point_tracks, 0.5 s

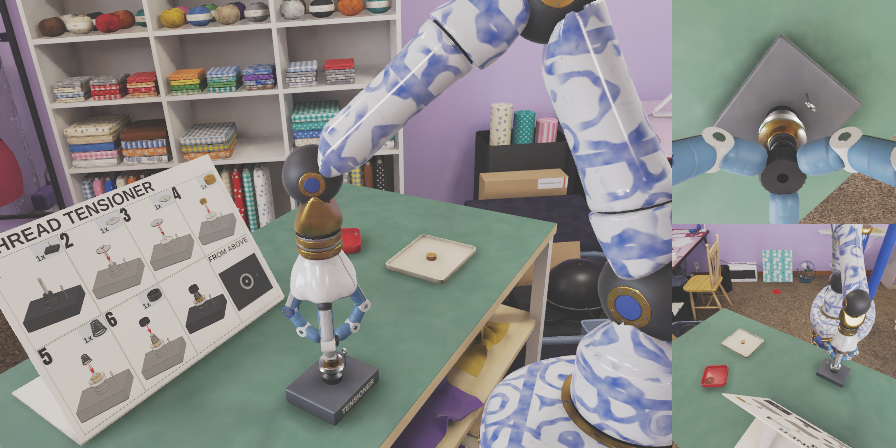R -8 168 784, 8 91 42, 88 13 -46, 22, tips 0 -20 132, 16 8 132, -16 10 132. Base. Camera 565, -7 -91 -42
0: (321.4, 268.4, 0.734)
1: (316.3, 339.9, 0.794)
2: (342.3, 346.8, 0.774)
3: (0.000, -0.020, 0.132)
4: (0.016, 0.008, 0.132)
5: (-0.016, 0.010, 0.132)
base: (0.000, 0.000, 0.000)

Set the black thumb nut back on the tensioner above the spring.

0: (320.2, 269.1, 0.733)
1: (327.3, 338.1, 0.795)
2: (329.7, 349.7, 0.771)
3: (0.000, -0.016, 0.130)
4: (0.011, 0.005, 0.129)
5: (-0.011, 0.005, 0.129)
